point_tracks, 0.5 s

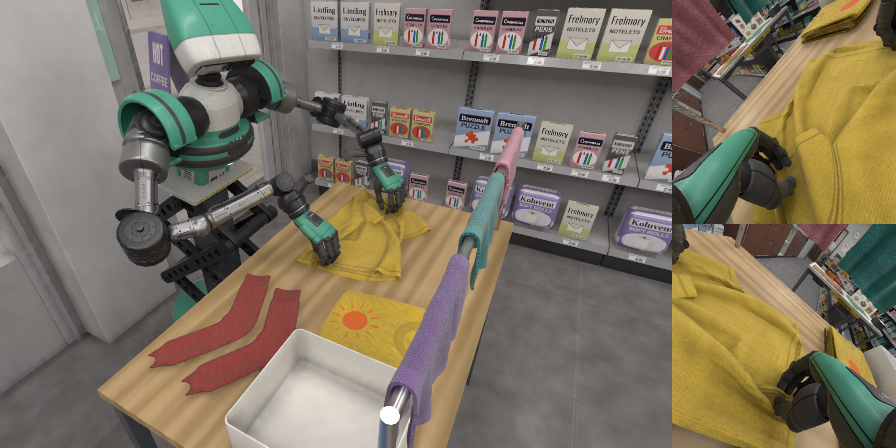R -32 84 1062, 2 84 54, 89 24 -40, 10, tips 16 39 121, 21 63 124, 4 64 124, -12 63 122, -28 64 109. L 154 -49 1250, 0 83 55, -61 -44 66, 16, tips 16 -33 123, 21 -63 125, 4 -66 125, -13 -62 122, -27 -64 109. Base. Camera 666, -2 -84 -55
0: (321.1, 216.2, 0.997)
1: (318.0, 253.0, 1.068)
2: (327.8, 256.0, 1.056)
3: (0.016, 0.039, 0.121)
4: (0.021, 0.063, 0.124)
5: (0.004, 0.064, 0.124)
6: (-0.012, 0.063, 0.122)
7: (-0.028, 0.064, 0.109)
10: (386.7, 172.5, 1.184)
11: (380.2, 204.9, 1.262)
12: (388.0, 209.6, 1.238)
13: (0.016, -0.033, 0.123)
14: (0.021, -0.063, 0.125)
15: (0.004, -0.066, 0.125)
16: (-0.013, -0.062, 0.122)
17: (-0.027, -0.064, 0.109)
base: (0.000, 0.000, 0.000)

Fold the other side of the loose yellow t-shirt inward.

0: (321.1, 216.2, 0.997)
1: (319.2, 253.4, 1.066)
2: (326.6, 255.7, 1.057)
3: (0.016, 0.042, 0.122)
4: (0.021, 0.060, 0.124)
5: (0.004, 0.060, 0.124)
6: (-0.012, 0.059, 0.122)
7: (-0.028, 0.061, 0.109)
10: (386.7, 172.7, 1.184)
11: (380.9, 205.5, 1.259)
12: (387.2, 209.3, 1.241)
13: (0.015, -0.036, 0.124)
14: (0.021, -0.060, 0.125)
15: (0.004, -0.060, 0.125)
16: (-0.013, -0.055, 0.122)
17: (-0.027, -0.057, 0.109)
